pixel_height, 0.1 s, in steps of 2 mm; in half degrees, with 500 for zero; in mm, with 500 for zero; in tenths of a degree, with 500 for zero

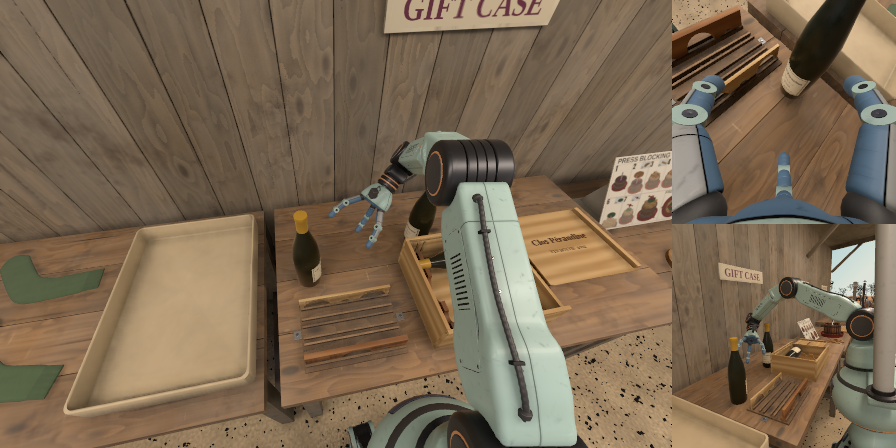R 52 590 499, -60 63 -50, -52 17 84, 140, tips 0 -78 147, 68 39 147, -68 39 146. Base. Camera 1563, 0 75 66, 100 0 0

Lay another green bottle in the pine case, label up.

R341230479495496519501t500500499i500500500m500500500 B500500500
